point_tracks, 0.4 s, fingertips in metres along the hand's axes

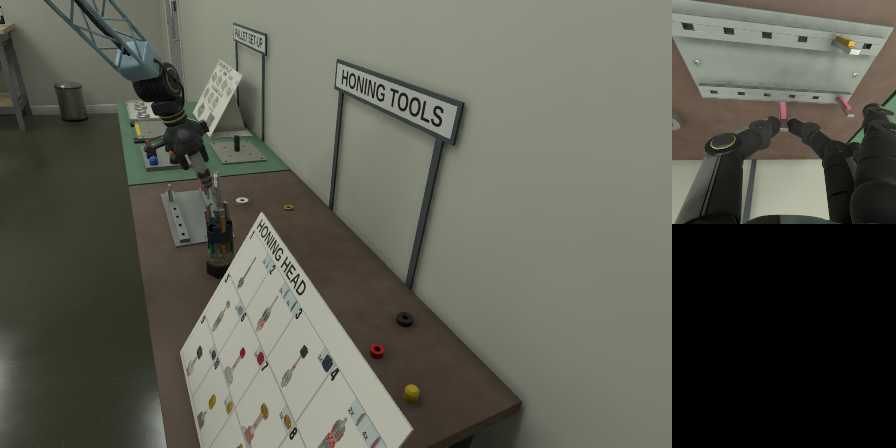R -367 -130 1140, 19 73 66, -49 -51 71, 6, tips 0 -16 176, 30 108 170, 0 13 178, -30 106 171. Camera 580, 9 -87 -48
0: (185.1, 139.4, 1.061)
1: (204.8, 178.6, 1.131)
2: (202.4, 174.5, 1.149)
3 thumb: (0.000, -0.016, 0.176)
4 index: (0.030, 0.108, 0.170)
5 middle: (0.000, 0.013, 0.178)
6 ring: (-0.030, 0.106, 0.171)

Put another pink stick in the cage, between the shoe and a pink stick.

0: (176.1, 139.1, 0.962)
1: (197.3, 180.8, 1.038)
2: (194.4, 177.6, 1.050)
3 thumb: (0.000, -0.005, 0.172)
4 index: (0.030, 0.103, 0.173)
5 middle: (0.000, -0.003, 0.170)
6 ring: (-0.030, 0.098, 0.176)
